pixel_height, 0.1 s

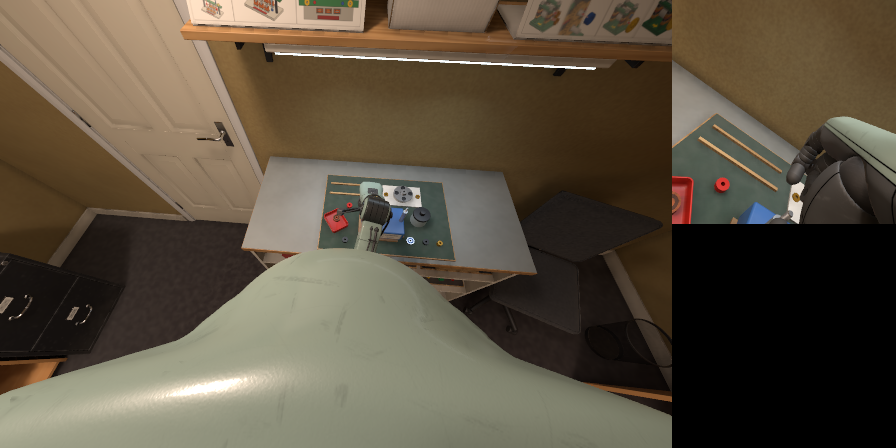R 108 730 478, 2 99 15, 13 -15 98, 24, tips 22 26 129, 23 87 130, 7 52 90, -13 48 80. Camera 915, 0 88 48, 100 0 0

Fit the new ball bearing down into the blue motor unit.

R377206199497501500500t500500500i500500500m500500500r500500499
